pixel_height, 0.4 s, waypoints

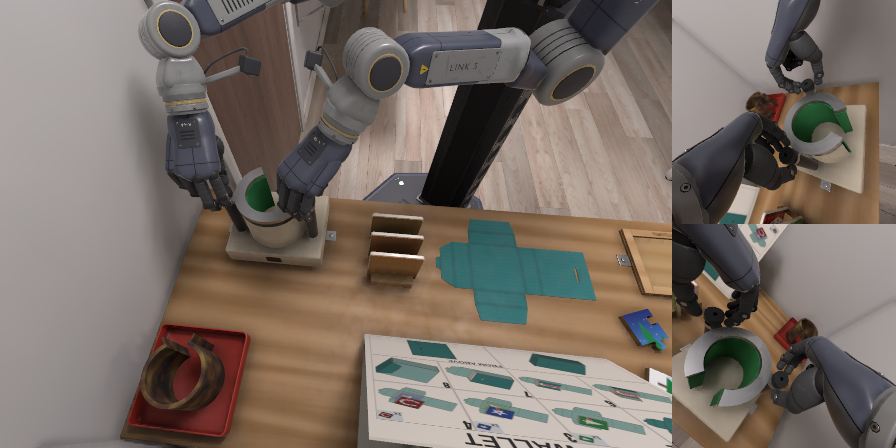R -203 468 341, 0 100 0, 11 0 -99, 29, tips 14 25 125, 24 69 125, 6 69 125, -10 40 66, -21 39 59. L -58 469 326, 0 100 0, 81 0 59, 29, tips 15 -25 124, 21 -69 126, 4 -69 125, -12 -69 122, -27 -72 109. Base. Camera 640, -2 86 50, 100 2 0

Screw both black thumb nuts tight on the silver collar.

R222189172500527500480t502518495i499490498m500490498r500500497l500501498 L306195171500527500478t501484496i499511498m500505499r500507500l500508500 B500500500
